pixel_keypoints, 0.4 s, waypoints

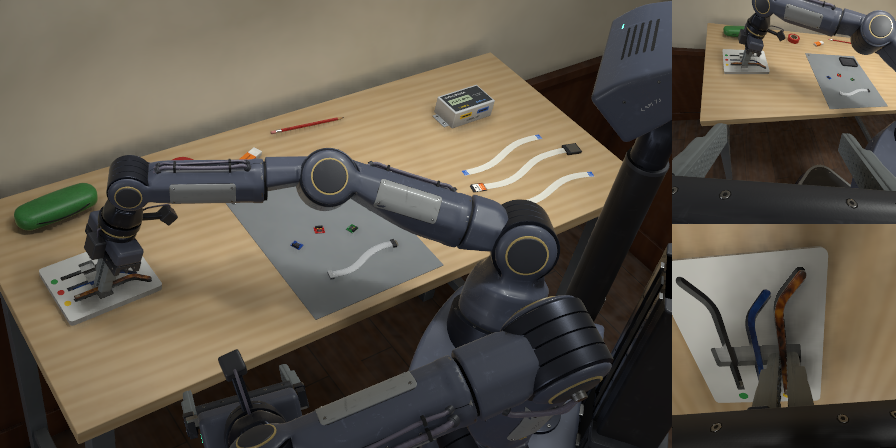R -399 99 1589, -33 74 59, 57 66 -50, 6. L -120 201 1129, -24 -19 95, 95 -24 19, 110. Camera 1250, 12 -71 -69

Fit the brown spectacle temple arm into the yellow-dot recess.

R282509502266579500271591502 L417801500453722500350765500
